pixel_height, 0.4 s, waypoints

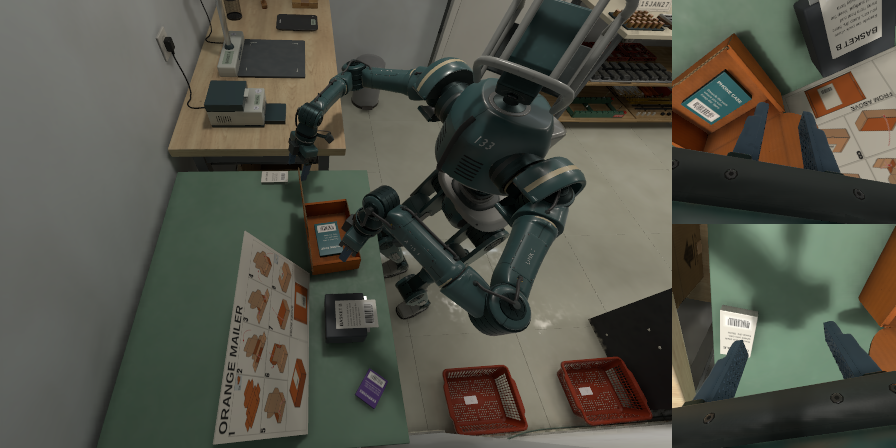R -93 788 737, -23 96 -13, 52 1 -85, 79. L 68 702 370, -25 97 -5, -55 -18 -81, 32. Base. Camera 901, 4 84 54, 100 -5 0

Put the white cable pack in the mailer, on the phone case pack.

R274164084511551496497 L347251199 B500500500
